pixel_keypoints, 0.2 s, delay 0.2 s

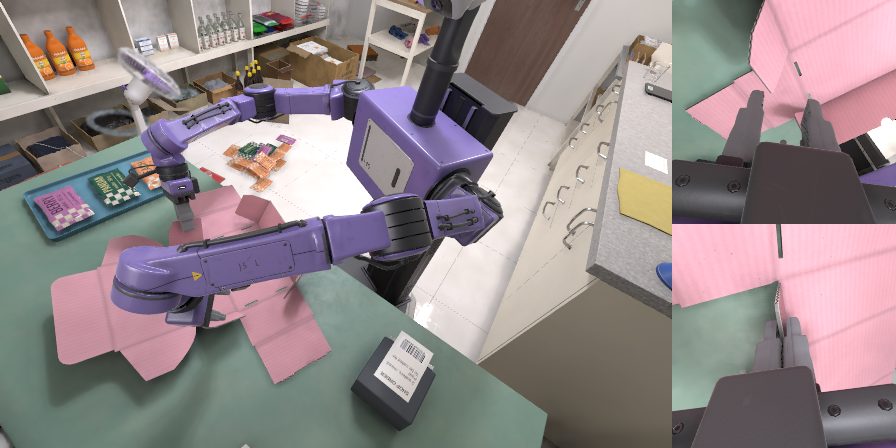R -375 3 793, 5 92 39, 64 27 -72, 6. L -221 150 592, 6 39 92, 4 -92 39, 36. Base. Camera 1502, 14 -65 -74

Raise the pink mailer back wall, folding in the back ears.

R366425545358493505361495515 L351599500385595500380640500 B500500500
